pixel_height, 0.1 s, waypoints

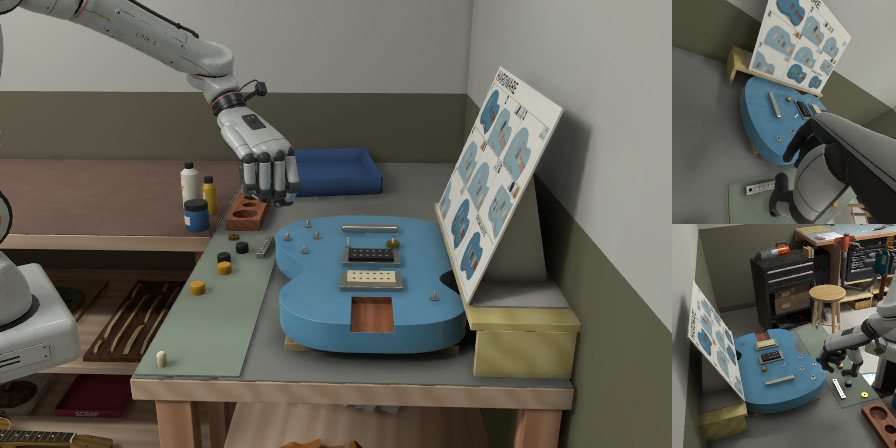R -128 422 1226, 1 100 -1, 73 -1 -69, 10, tips 24 44 155, 25 89 157, 9 62 105, -14 57 94, -30 55 85. Base. Camera 512, 0 35 94, 100 0 0

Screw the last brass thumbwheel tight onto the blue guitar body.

R257202090501490501501t500500500i499500500m500500499r500501500l500500500 B500500500
